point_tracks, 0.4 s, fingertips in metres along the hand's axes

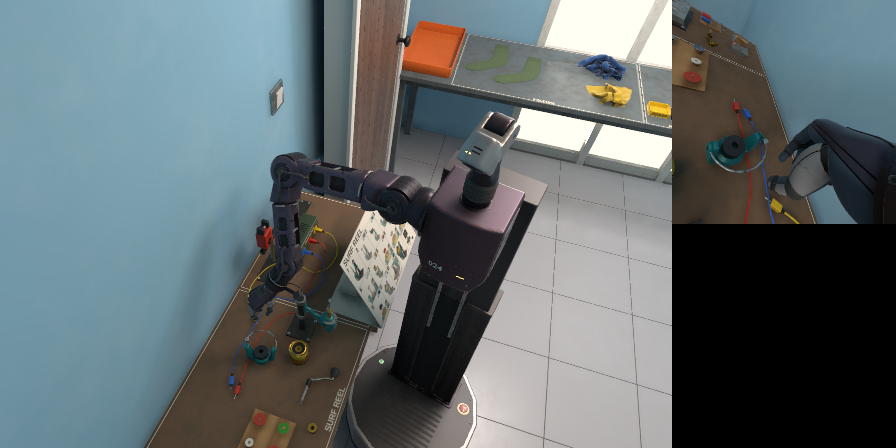R -217 269 1433, -5 69 72, -89 30 -34, 11, tips 12 22 105, 13 56 105, 5 37 62, -9 34 55, -18 33 50. Base. Camera 1373, 2 -67 -74
0: (258.5, 290.3, 1.346)
1: (266.2, 312.4, 1.438)
2: (256.2, 316.3, 1.428)
3 thumb: (0.012, 0.022, 0.105)
4 index: (0.013, 0.056, 0.105)
5 middle: (0.005, 0.037, 0.062)
6 ring: (-0.009, 0.034, 0.055)
7 little: (-0.018, 0.033, 0.050)
base: (0.000, 0.000, 0.000)

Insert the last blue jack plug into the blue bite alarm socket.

0: (258.1, 290.7, 1.346)
1: (265.9, 312.7, 1.438)
2: (255.9, 316.5, 1.428)
base: (0.069, 0.015, -0.001)
